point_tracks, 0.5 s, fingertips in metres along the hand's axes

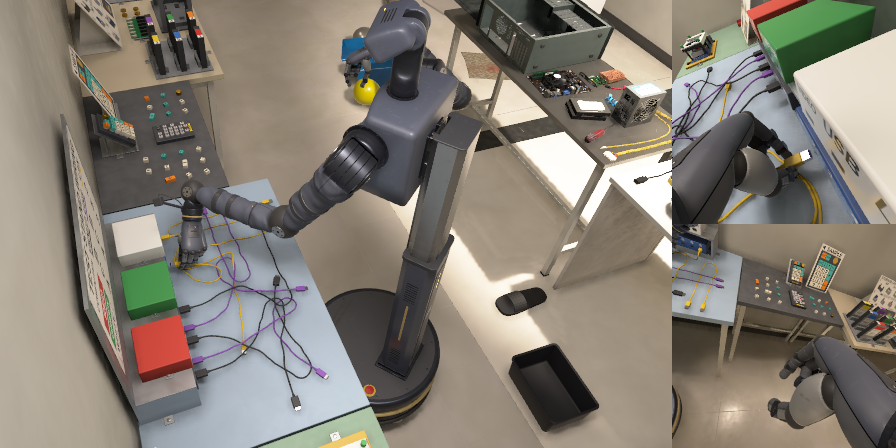R 70 -490 1981, -6 80 59, -100 -9 1, 16, tips 15 25 125, 15 69 126, 7 43 74, -10 40 66, -22 39 60. L -469 117 1730, -36 73 59, -37 -69 63, 1, tips 16 -36 124, 18 -59 126, 7 -45 63, -10 -43 55, -22 -42 51. Base. Camera 1423, 5 -67 -74
0: (358.0, 48.5, 1.910)
1: (360.1, 82.8, 1.980)
2: (349.8, 81.9, 1.981)
3 thumb: (0.015, 0.025, 0.125)
4 index: (0.015, 0.069, 0.126)
5 middle: (0.007, 0.043, 0.074)
6 ring: (-0.010, 0.040, 0.066)
7 little: (-0.022, 0.039, 0.060)
10: (189.3, 233.2, 1.660)
11: (180.4, 259.0, 1.737)
12: (181.8, 264.0, 1.724)
13 thumb: (0.016, -0.036, 0.124)
14 index: (0.018, -0.059, 0.126)
15 middle: (0.007, -0.045, 0.063)
16 ring: (-0.010, -0.043, 0.055)
17 little: (-0.022, -0.042, 0.051)
base: (0.000, 0.000, 0.000)

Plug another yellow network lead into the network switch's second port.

0: (357.9, 48.5, 1.910)
1: (360.0, 82.8, 1.981)
2: (349.9, 82.0, 1.981)
3 thumb: (0.015, 0.025, 0.124)
7 little: (-0.021, 0.039, 0.059)
10: (188.5, 234.7, 1.658)
11: (179.7, 260.5, 1.734)
12: (181.0, 265.3, 1.722)
13 thumb: (0.019, -0.060, 0.115)
14 index: (0.020, -0.034, 0.115)
15 middle: (0.007, -0.045, 0.064)
16 ring: (-0.010, -0.044, 0.055)
17 little: (-0.021, -0.041, 0.052)
